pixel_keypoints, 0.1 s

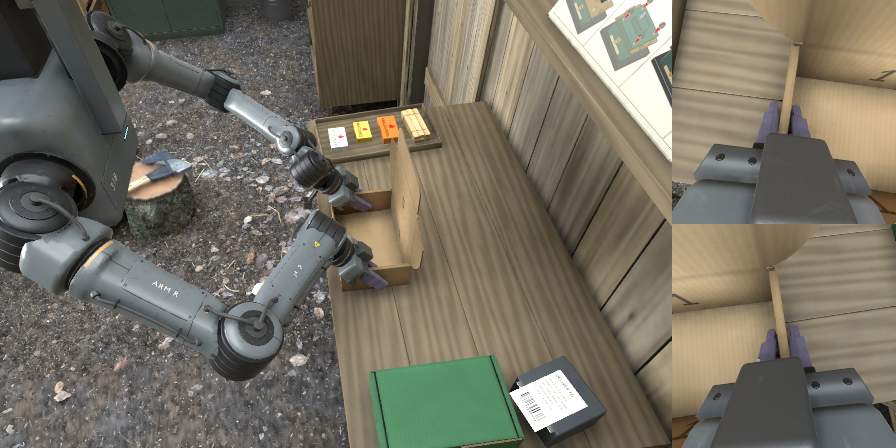R 100 129 1139, 68 51 54, 10 66 -75, 19. L 74 -56 1297, 65 35 67, 11 83 -54, 18. Base. Camera 989, -5 -65 -76

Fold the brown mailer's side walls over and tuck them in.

R507554509541583505543598509 L496445512527478514525463510 B500500500
